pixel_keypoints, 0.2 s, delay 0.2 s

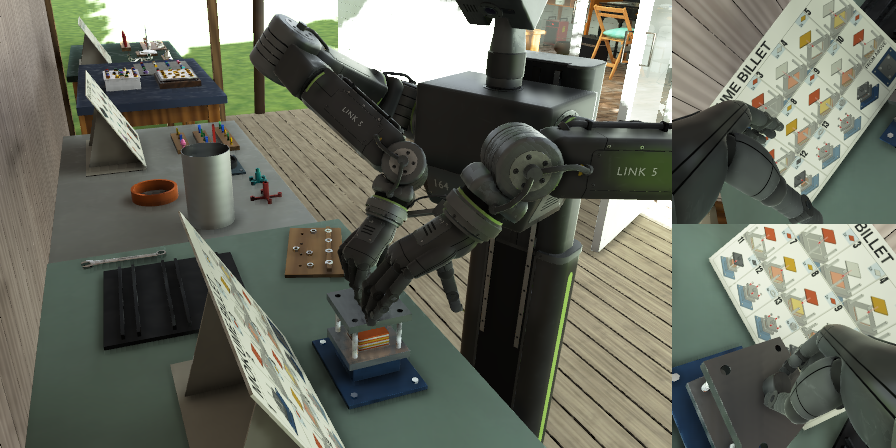R 50 108 922, 0 90 43, -67 32 -67, 8, tips 13 26 104, 13 55 105, 5 38 53, -8 36 48, -18 35 43. L 88 94 693, 0 91 42, 100 -3 7, 81, tips 13 10 103, 18 -89 104, 3 -90 105, -11 -90 102, -24 -88 86. Base. Camera 619, 0 -91 -42

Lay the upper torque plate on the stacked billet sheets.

R533507505535608502528616507t505538478i508460475m500500500r500499500l500500500 L582476501619617500532622500 B500500500
